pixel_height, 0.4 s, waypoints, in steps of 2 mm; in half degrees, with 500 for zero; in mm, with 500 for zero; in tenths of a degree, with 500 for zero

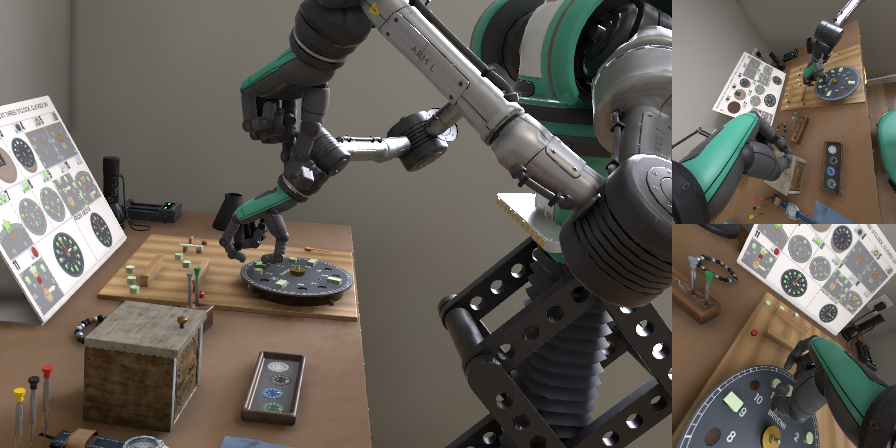R -99 379 1124, 2 100 -1, -99 2 11, 13, tips 17 27 107, 17 66 108, 7 44 68, -10 42 59, -22 41 54. L -36 145 777, 1 100 0, 59 0 -81, 0, tips 14 -41 123, 18 -52 126, 6 -44 68, -10 -42 60, -21 -40 54. Base. Camera 1206, 2 26 97, 100 -10 0

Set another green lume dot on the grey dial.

R207253412500442502499t500500500i500500500m500500506r500499507l501498506 L289165531t501497499i501503500m500500499r500500500l500500500
